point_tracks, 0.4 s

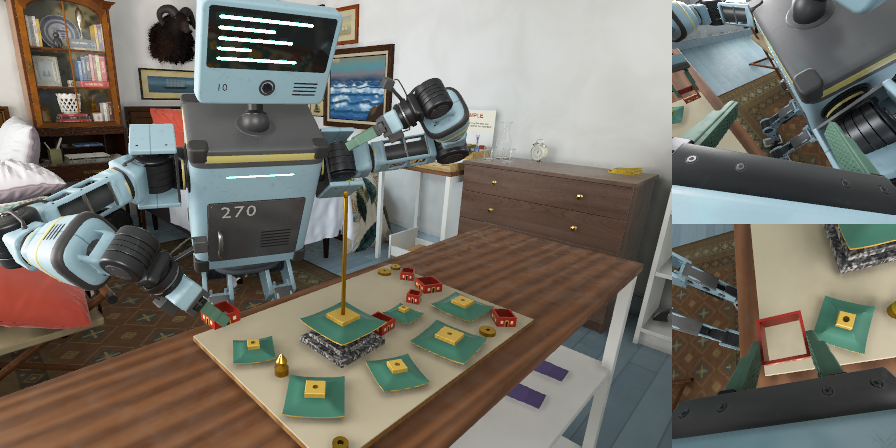R -236 173 817, 46 60 66, 69 22 -69, 54. L 45 -200 1029, -86 43 27, 15 -29 95, 110. Base. Camera 477, 2 -96 -29
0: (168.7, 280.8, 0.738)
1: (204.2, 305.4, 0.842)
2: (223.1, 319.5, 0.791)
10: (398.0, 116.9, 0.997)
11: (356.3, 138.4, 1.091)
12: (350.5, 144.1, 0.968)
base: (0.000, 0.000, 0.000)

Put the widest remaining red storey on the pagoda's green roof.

0: (188.7, 235.4, 0.710)
1: (223.9, 266.8, 0.813)
2: (243.0, 277.8, 0.766)
10: (398.2, 117.1, 0.997)
11: (356.4, 138.5, 1.091)
12: (350.6, 144.2, 0.968)
